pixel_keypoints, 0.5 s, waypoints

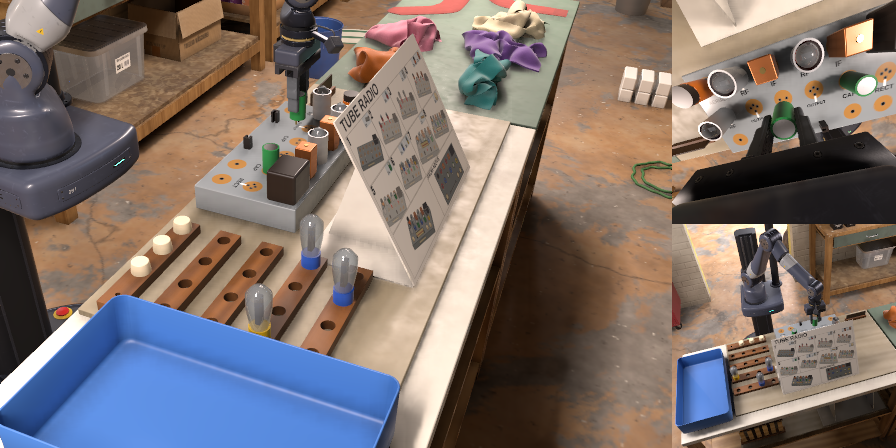R -74 -238 1394, -4 82 56, -36 52 -78, 31. Base. Camera 750, 4 -82 -57

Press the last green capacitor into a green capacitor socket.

R462259517463341508459348525
